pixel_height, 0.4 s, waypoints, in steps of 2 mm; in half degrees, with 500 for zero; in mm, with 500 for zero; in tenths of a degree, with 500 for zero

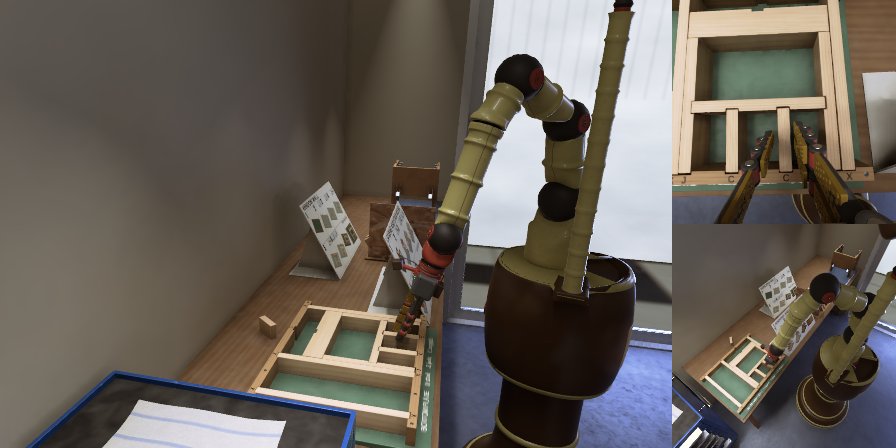R 187 637 1116, -31 95 6, 21 1 98, 30. Base. Camera 1506, 1 30 95, 100 -2 0

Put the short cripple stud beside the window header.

R384305466501513502504 B500500500
